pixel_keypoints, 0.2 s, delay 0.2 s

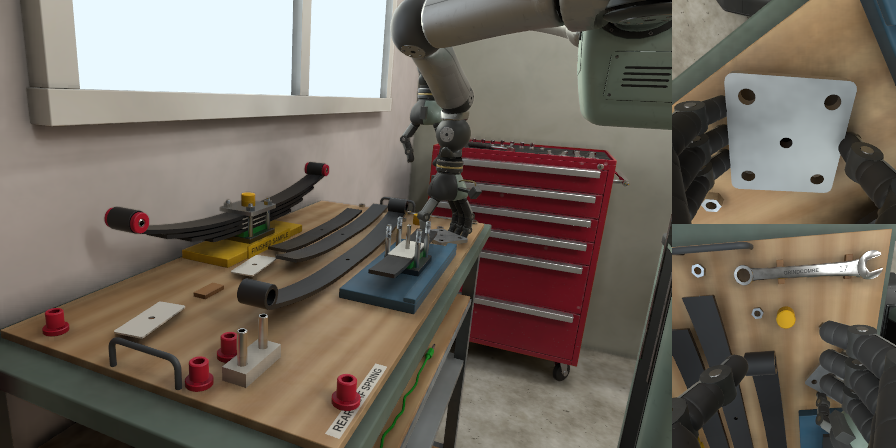R 232 -174 1285, -4 96 26, 91 14 -38, 54, tips 0 -37 145, 23 35 146, 0 35 147, -23 35 147. L 251 23 1163, -5 96 26, -89 7 -46, 78, tips 0 50 145, 23 -46 147, 0 -46 146, -23 -46 147. Base. Camera 343, 5 -96 -26

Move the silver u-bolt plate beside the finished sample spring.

R591330500572398501602402499t500500500i500501500m500501500 L611429497591506500618502494t500457489i500525497m500525497r500525496 B500500500
